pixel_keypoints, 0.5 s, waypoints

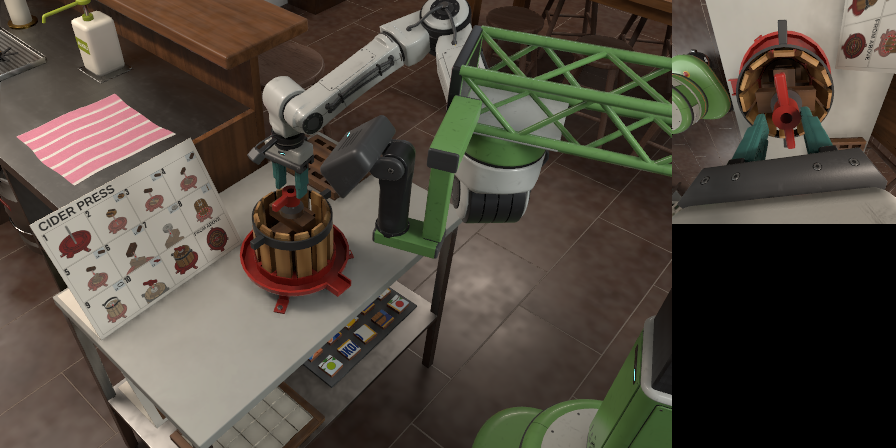R -99 -83 1398, 0 73 69, -83 -39 41, 47. Base. Camera 1172, 0 -72 -69

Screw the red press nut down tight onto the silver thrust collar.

R467393485473461493466457479 B500500500
